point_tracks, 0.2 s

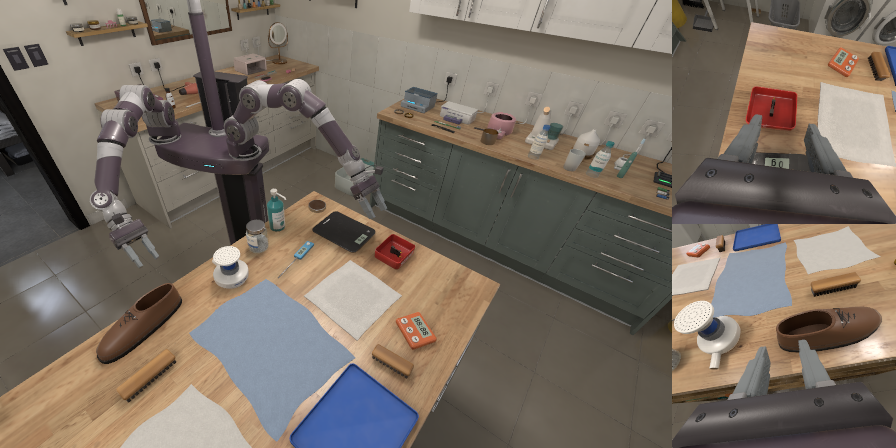R -594 112 1092, 57 82 5, -63 48 -61, 42. L 150 -47 1269, 47 87 14, -68 46 -58, 60. Base. Camera 960, 3 -76 -65
0: (123.6, 227.3, 1.086)
1: (155.7, 253.4, 1.111)
2: (136.8, 263.9, 1.074)
10: (361.0, 180.8, 1.252)
11: (369.2, 214.9, 1.245)
12: (382.5, 205.4, 1.292)
base: (0.000, 0.000, 0.000)

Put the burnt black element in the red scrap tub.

done
